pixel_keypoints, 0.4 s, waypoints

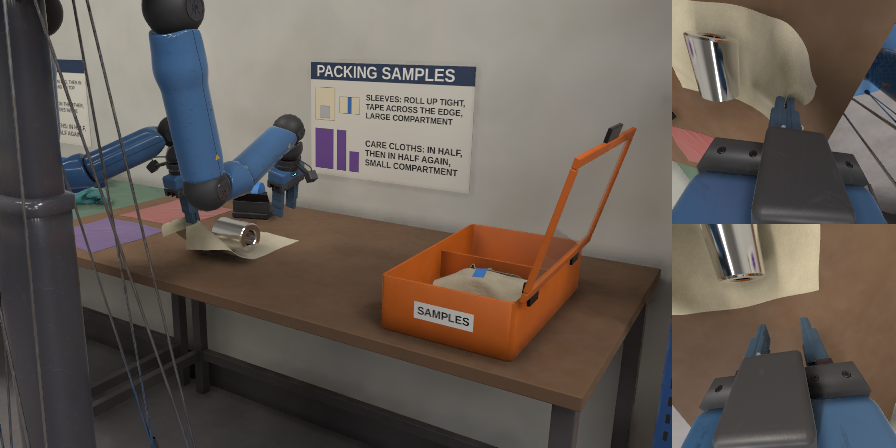R -135 -44 1771, -9 84 54, 54 -42 73, 45. L -359 -17 1694, 11 91 41, -57 40 -72, 2. Base. Camera 560, 0 -96 -27

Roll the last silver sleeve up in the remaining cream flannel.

R450414500 L365390521373456525377453521
